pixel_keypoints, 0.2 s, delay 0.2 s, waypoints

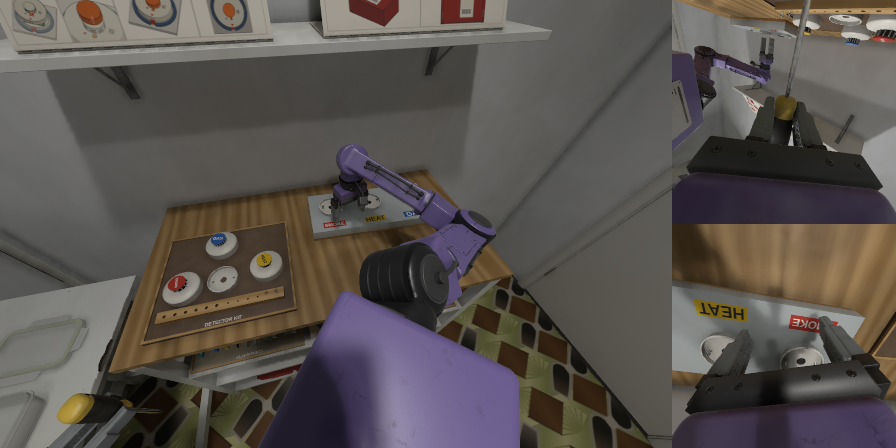R 44 -38 764, 1 65 76, -86 39 -32, 94. L -344 289 349, 46 -63 62, -89 -34 30, 28. Base. Head -62 49. Camera 647, 0 -66 -76

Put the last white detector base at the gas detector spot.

R461467422481494444450523417 L175899498276769488283781512 B500500500
